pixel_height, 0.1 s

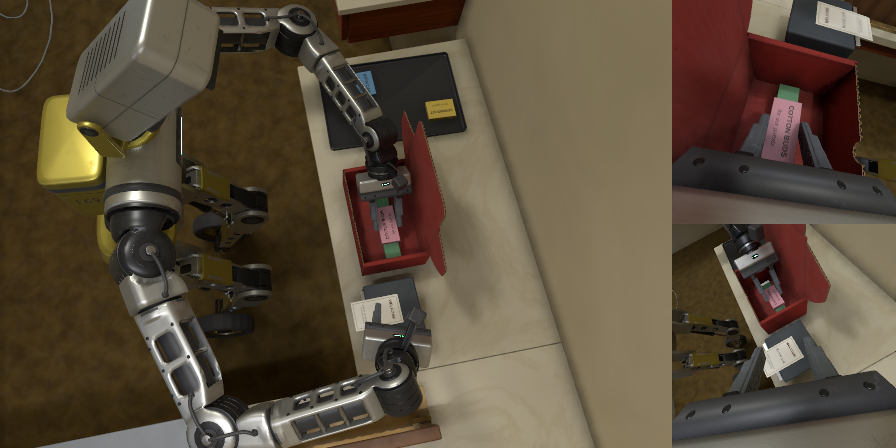R 100 997 159, 8 75 66, 99 0 -12, 54. L 105 1155 387, 13 74 -66, -98 0 -19, 41. Base. Camera 1204, -1 95 32, 100 1 0

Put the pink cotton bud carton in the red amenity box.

R395312207 L387221049501501500514 B500500500
